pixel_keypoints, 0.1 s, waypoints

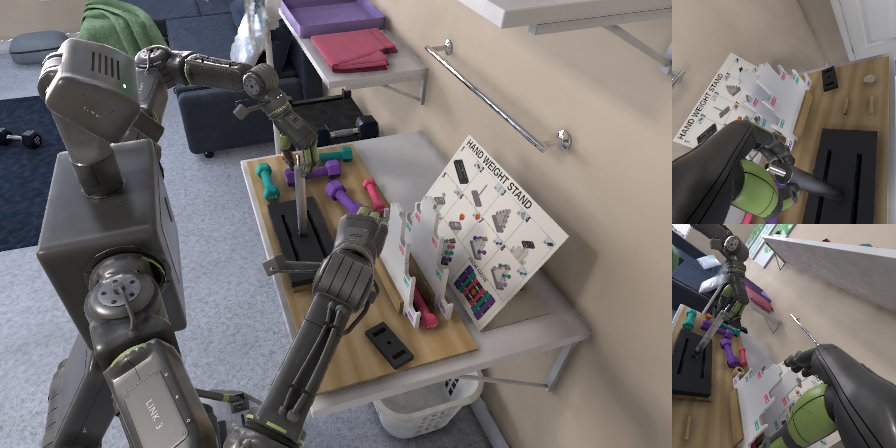R 31 48 850, 10 36 93, 17 -92 34, 96, tips 15 -12 123, 21 106 124, 4 106 125, -13 107 122, -28 104 102. L -90 -136 1207, 0 75 66, -86 -33 38, 19, tips 16 -30 124, 24 -64 125, 6 -63 125, -10 -43 56, -22 -42 51. Base. Camera 953, -1 -75 -66

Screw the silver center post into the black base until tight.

R512503499t500500500r500500500 L460351501461412502465420500t499489497i499506498m500505498r499499499l501500500 B500500500
